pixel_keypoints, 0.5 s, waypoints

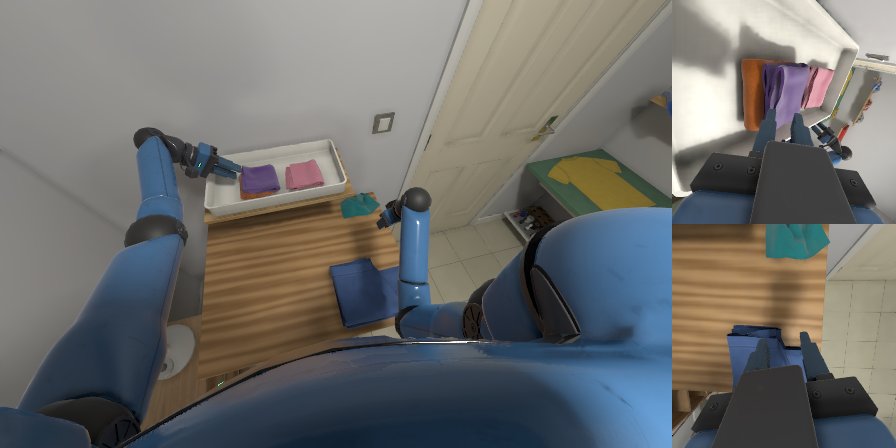R 185 -6 823, -15 25 96, 91 -35 23, 45. L -344 -178 762, 68 19 71, 67 -55 -50, 24. Base. Camera 1749, 0 -55 -84

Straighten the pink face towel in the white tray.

R562481500 L350394475396408474388424482 B500500500
